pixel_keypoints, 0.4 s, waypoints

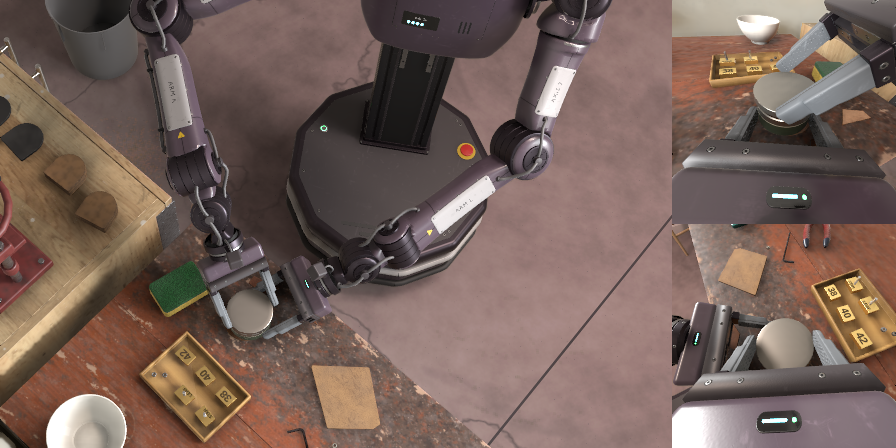R -155 153 1816, 28 86 43, -88 41 -25, 82. L -139 164 1861, -87 47 13, -41 -85 34, 74. Camera 2556, 7 -40 -92

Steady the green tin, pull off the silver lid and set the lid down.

R391537492435605492390639493 L480589503416604504433663506
